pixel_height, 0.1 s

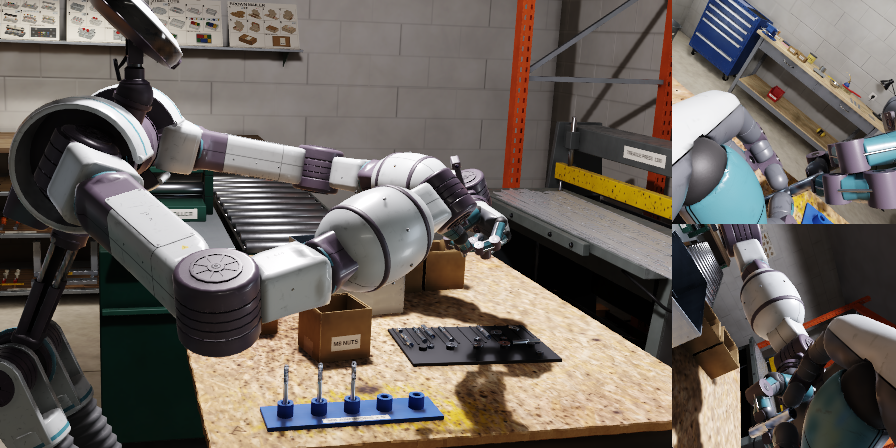R 254 376 1642, 50 69 52, -23 -48 85, 6, tips 24 40 133, 27 77 136, 9 54 93. L 258 407 1651, -58 40 -71, -78 -2 63, 0, tips 25 -45 133, 27 -69 135, 9 -56 78. Base. Camera 615, 1 21 98, 100 -4 0

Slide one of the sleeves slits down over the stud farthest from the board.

R460237237500500500497t500502500i500497500m500500499 L461251208500500500501t500497499i501504498m500500500 B500500500
